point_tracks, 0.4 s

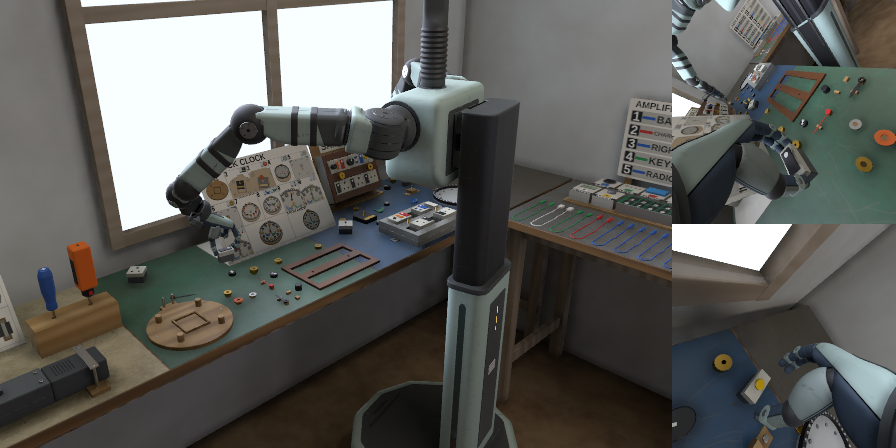R 279 -215 2301, 1 91 40, 61 -33 72, 58, tips 13 4 104, 20 75 105, 6 74 105, -8 34 55. L -297 68 1584, 3 92 39, -82 24 -51, 40, tips 13 -13 105, 20 -65 105, 5 -65 105, -9 -36 47. Base. Camera 800, -2 -92 -40
0: (407.9, 137.8, 2.253)
1: (401.4, 170.4, 2.273)
2: (411.8, 165.2, 2.329)
3: (0.013, 0.004, 0.104)
4: (0.020, 0.075, 0.105)
5: (0.006, 0.074, 0.105)
6: (-0.008, 0.034, 0.055)
10: (219.6, 206.6, 1.537)
11: (213.9, 251.2, 1.569)
12: (234.5, 245.2, 1.600)
13: (0.013, -0.013, 0.105)
14: (0.020, -0.065, 0.105)
15: (0.005, -0.065, 0.105)
16: (-0.009, -0.036, 0.047)
base: (0.000, 0.000, 0.000)

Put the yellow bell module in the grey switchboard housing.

0: (406.8, 142.3, 2.266)
1: (400.7, 174.8, 2.285)
2: (411.0, 169.5, 2.342)
5: (0.006, 0.075, 0.105)
10: (219.6, 206.6, 1.537)
11: (216.5, 250.4, 1.573)
12: (231.9, 246.0, 1.596)
13: (0.015, -0.039, 0.098)
14: (0.019, -0.052, 0.103)
15: (0.005, -0.052, 0.102)
